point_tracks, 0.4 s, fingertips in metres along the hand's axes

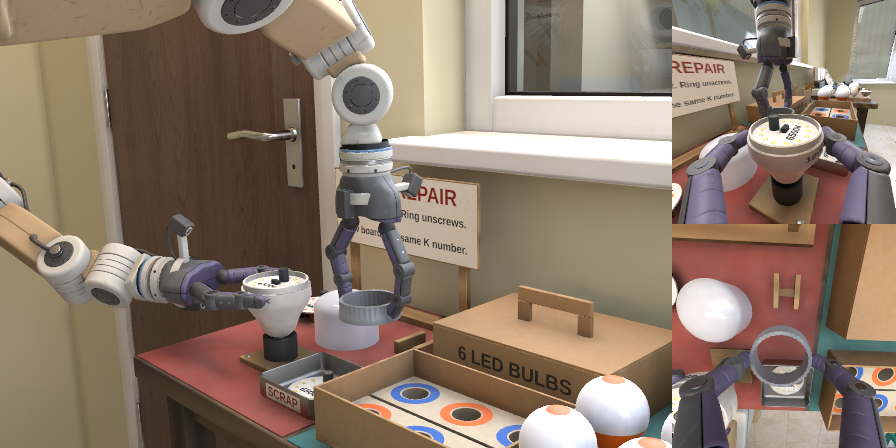R 41 87 898, 5 98 21, 65 13 -75, 63, tips 0 -44 146, 0 36 146. L -76 78 936, 92 4 -39, -39 21 -90, 76, tips 0 48 146, 0 -44 146. Base. Camera 361, -4 -98 -21
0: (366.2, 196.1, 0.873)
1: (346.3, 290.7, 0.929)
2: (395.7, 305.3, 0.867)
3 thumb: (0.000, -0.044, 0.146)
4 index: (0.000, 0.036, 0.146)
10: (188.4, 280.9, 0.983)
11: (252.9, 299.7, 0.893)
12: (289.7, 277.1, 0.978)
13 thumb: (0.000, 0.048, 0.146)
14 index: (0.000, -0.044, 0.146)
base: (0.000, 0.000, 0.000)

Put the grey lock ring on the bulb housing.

0: (334.8, 144.1, 0.871)
1: (318.4, 243.5, 0.919)
2: (361.3, 251.6, 0.873)
3 thumb: (0.000, -0.026, 0.144)
4 index: (0.000, 0.011, 0.140)
10: (188.4, 281.0, 0.982)
11: (255.9, 297.8, 0.899)
12: (287.1, 278.7, 0.972)
13 thumb: (0.000, -0.004, 0.128)
14 index: (0.000, 0.025, 0.108)
